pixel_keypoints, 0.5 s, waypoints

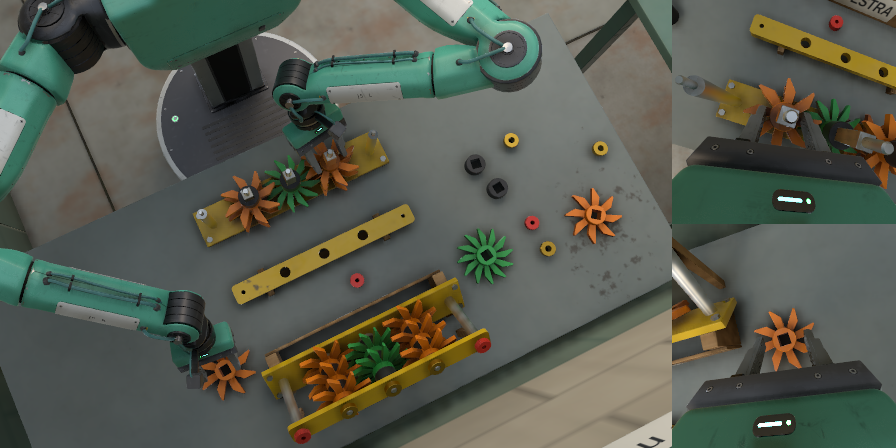R -229 286 1272, 17 61 78, -94 34 -6, 57. L -14 -133 1317, 29 55 78, -82 57 -10, 52. Base. Camera 1367, 1 -17 -99

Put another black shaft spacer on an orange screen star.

R364671500 L473333471477410473507380473 B500500500
